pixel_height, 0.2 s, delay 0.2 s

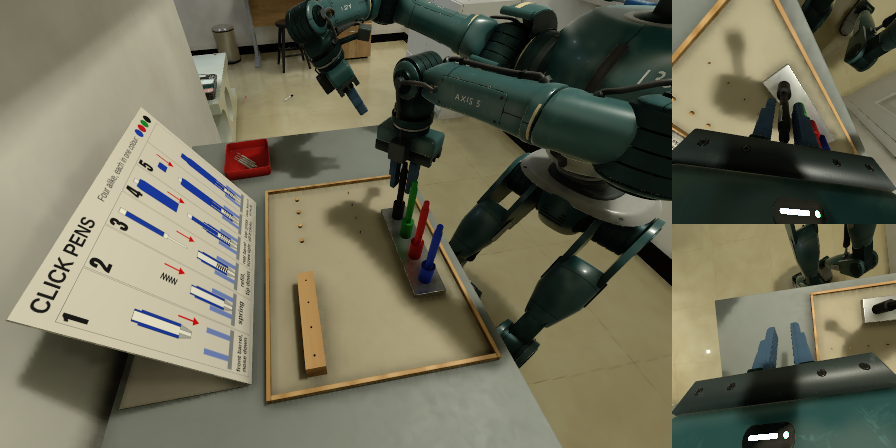R 44 324 699, 50 85 14, 26 1 -97, 20. L 120 392 492, 0 100 0, 79 0 -62, 24. Base. Camera 503, -2 72 70, 100 3 0

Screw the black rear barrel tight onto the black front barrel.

R359105180 L401183111500401501500 B500500500
